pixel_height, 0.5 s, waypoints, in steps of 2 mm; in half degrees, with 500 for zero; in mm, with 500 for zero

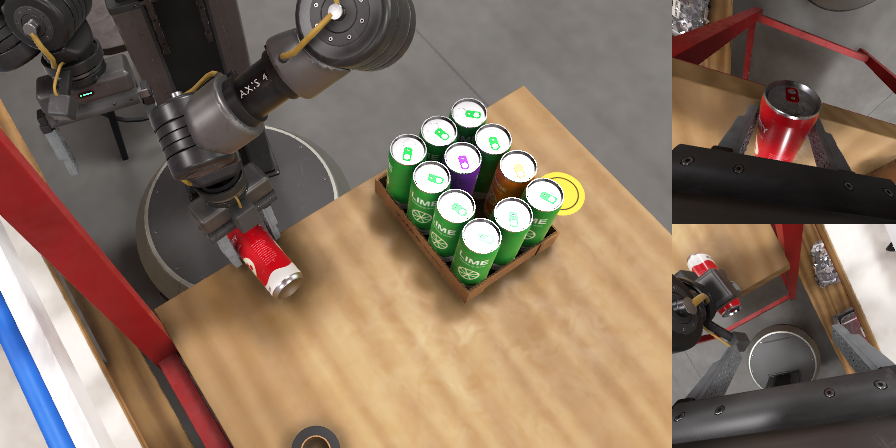R -313 771 488, 10 95 -31, -95 0 -32, 110. L -151 932 423, 18 96 -22, 78 0 63, 60. Camera 1754, -3 90 44, 100 3 0

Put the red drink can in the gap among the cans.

R116150492 L252241415500500500486
